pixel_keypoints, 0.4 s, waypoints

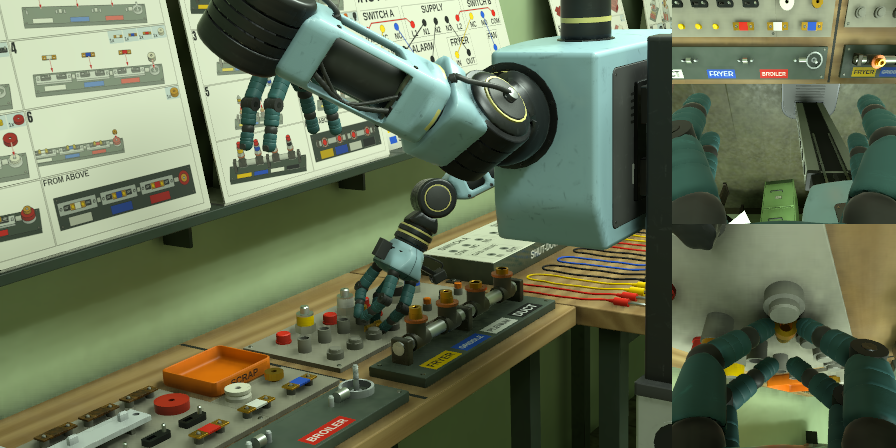R 58 153 1831, -46 89 -5, 44 18 -88, 14, tips 19 -14 130, 19 17 131, -19 10 129, -19 -12 129. L -56 -116 1415, 6 97 23, 60 -22 77, 112, tips 19 66 131, 19 -66 131, -19 -66 131, -19 66 131. Base. Camera 597, -5 -97 -23

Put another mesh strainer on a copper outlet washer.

R568533499532628495537632502t500503499i500495498m500500500r500501500 B500500500
